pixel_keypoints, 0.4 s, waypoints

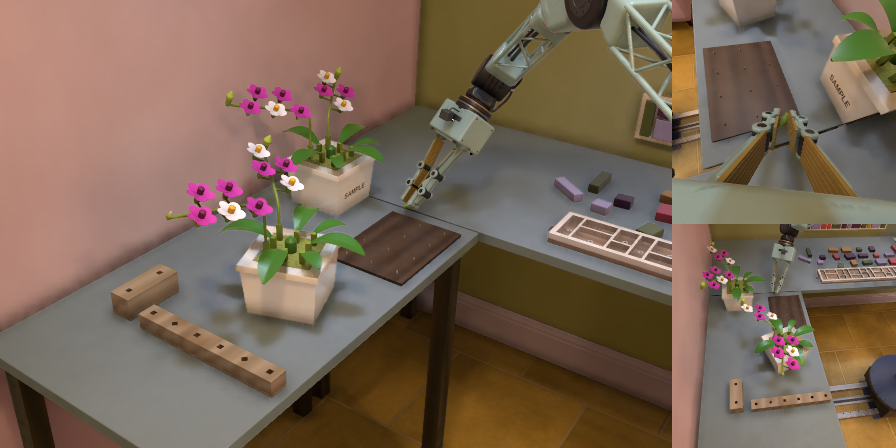R 187 -66 1914, -55 82 13, -49 -45 75, 15. Camera 921, 1 -87 -49

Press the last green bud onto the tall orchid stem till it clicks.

R570370421549444437544437430
